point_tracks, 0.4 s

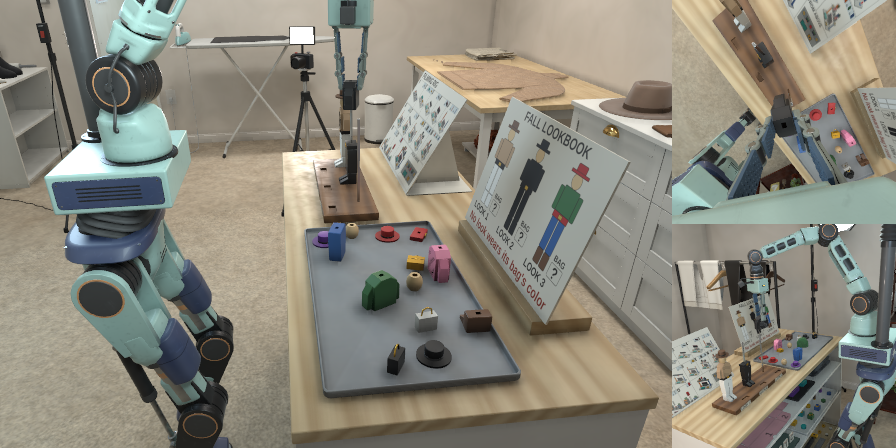R 35 -341 1220, 1 89 45, 98 8 -18, 31. Base. Camera 586, -2 -89 -45
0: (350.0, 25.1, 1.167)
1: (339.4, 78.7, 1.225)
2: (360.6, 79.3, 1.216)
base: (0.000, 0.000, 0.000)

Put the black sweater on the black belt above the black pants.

0: (350.3, 20.6, 1.263)
1: (342.0, 70.8, 1.317)
2: (358.5, 70.5, 1.318)
